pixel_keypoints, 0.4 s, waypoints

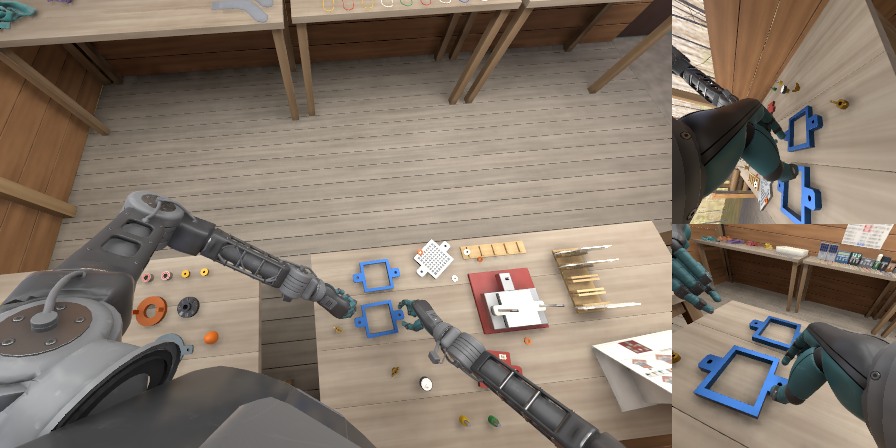R 226 306 811, -43 37 83, -16 -93 33, 23, tips 15 20 124, 15 72 125, 6 43 73, -10 40 65. L 38 249 784, 49 6 87, -61 -69 39, 29, tips 15 -16 124, 15 -77 125, 6 -44 74, -10 -41 66. Base. Camera 923, 0 -33 -94

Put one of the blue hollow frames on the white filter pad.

R592630500567646498564622502t500496501i500505500m500500501r500500501 L499656549519634524522657529t500499500i500500500m500500500r500500500 B500500500
